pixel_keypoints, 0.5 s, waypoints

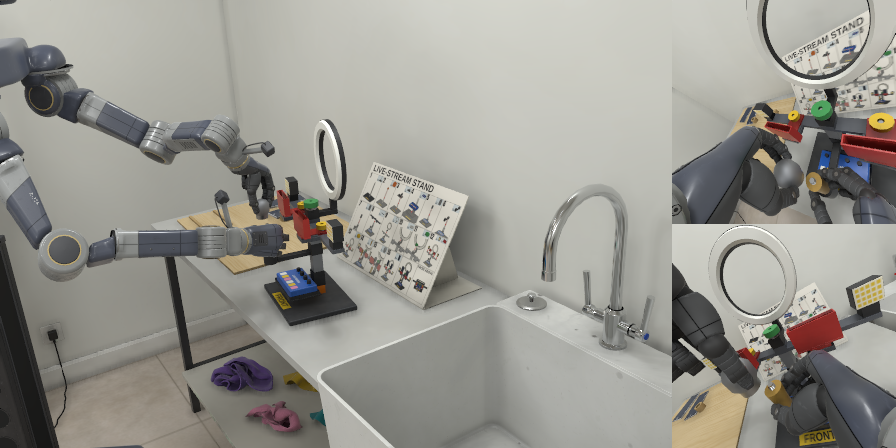R -167 28 1713, -4 7 100, 99 -10 4, 18, tips 15 29 124, 19 62 126, 4 62 125, -13 57 122, -27 58 109. L -185 -47 1711, 8 93 35, -38 36 -85, 33, tips 15 -22 124, 24 -70 125, 7 -71 125, -11 -43 56, -22 -42 51. Base. Camera 828, -8 -93 -36

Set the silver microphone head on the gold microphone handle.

R429511500427517500437515500t504533485i501480492m501491496r501494497l500501500 L422404492425479495432471488t501486497i499506499m500507498r500500500l501501501 B500500500
